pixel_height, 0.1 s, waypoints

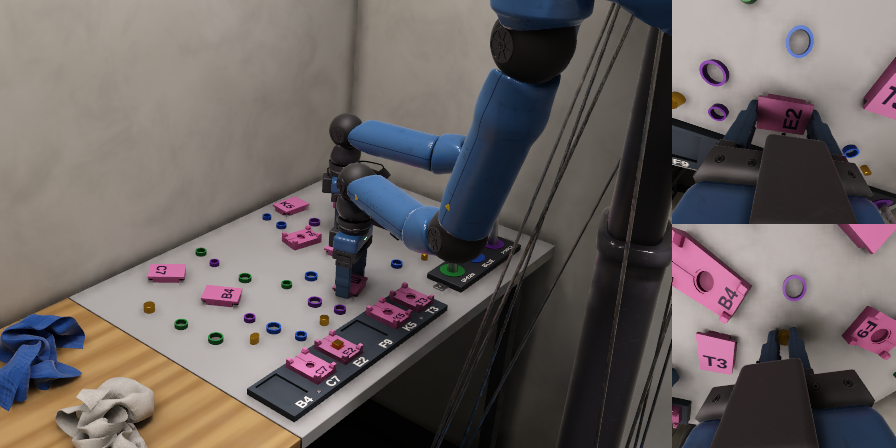R 60 946 1820, 0 100 0, 4 0 100, 16. L 78 952 1571, 0 100 0, 38 0 92, 68. Base. Camera 966, 2 46 89, 100 -5 0

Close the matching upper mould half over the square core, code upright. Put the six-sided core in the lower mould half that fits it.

R340219027500500500492 L349278022500501499497 B500500500
